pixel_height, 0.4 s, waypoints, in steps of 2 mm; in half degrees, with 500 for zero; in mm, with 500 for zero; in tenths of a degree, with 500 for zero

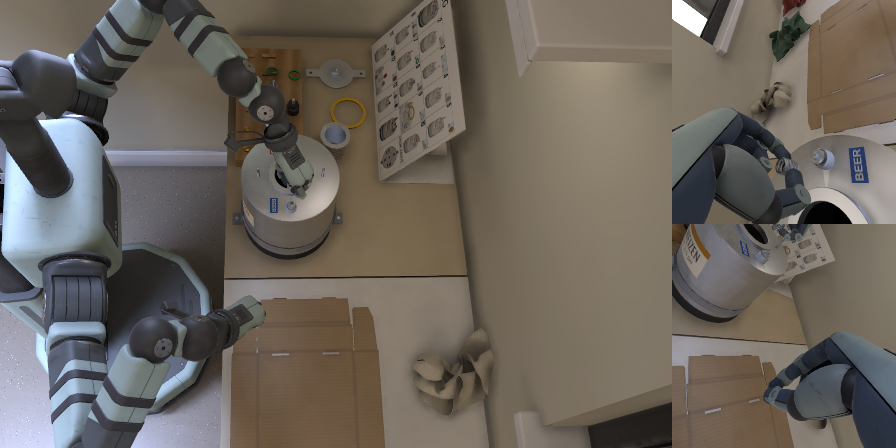R -60 1216 329, 0 100 0, 74 0 68, 0, tips 13 37 104, 14 46 105, 5 37 57, -8 35 50. L 20 1220 607, -1 100 2, -65 -2 76, 4, tips 15 -26 91, 15 -49 92, 6 -37 57, -8 -35 51. Base. Camera 2264, 8 91 40, 100 -9 0

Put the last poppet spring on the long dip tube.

R243320524500500500501t500502499i500497499m500500500r500500500 L290201510500500500496t500498499i501502498m500500500r500500500 B500500500
